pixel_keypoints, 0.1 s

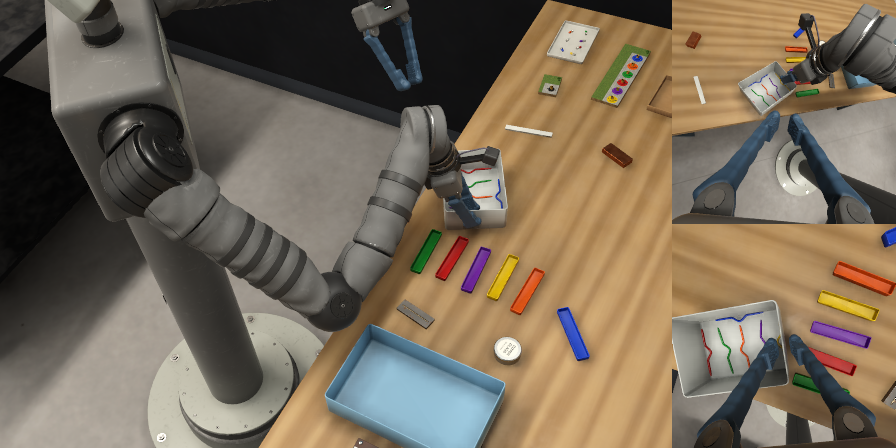R 260 -19 1593, 44 57 69, -3 78 -62, 18. L 137 -272 1563, 39 89 24, -77 46 -44, 14. Camera 1307, -11 -62 -78

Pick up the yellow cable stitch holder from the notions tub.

R611427500632472500633495500
